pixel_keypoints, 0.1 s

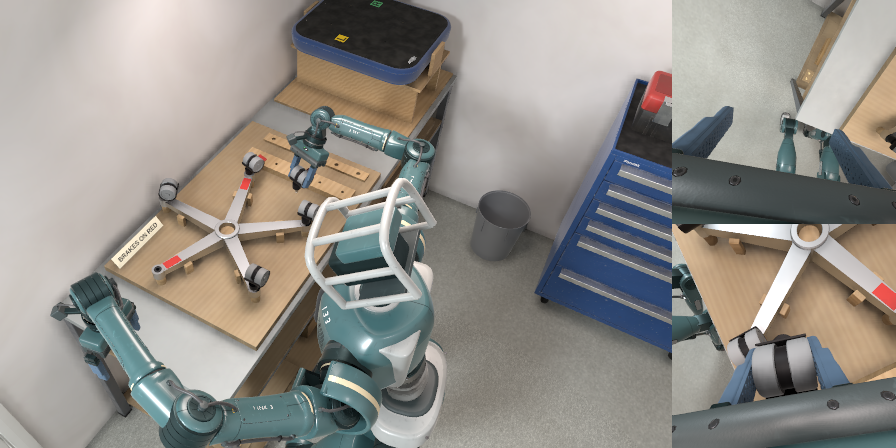R -113 -139 1789, -36 82 45, -72 -55 42, 52. L -450 260 1209, -5 65 76, 31 -71 63, 110. Base. Camera 1476, 5 -65 -76

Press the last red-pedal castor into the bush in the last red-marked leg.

R462390487455449489441432488 L269640500 B500500500
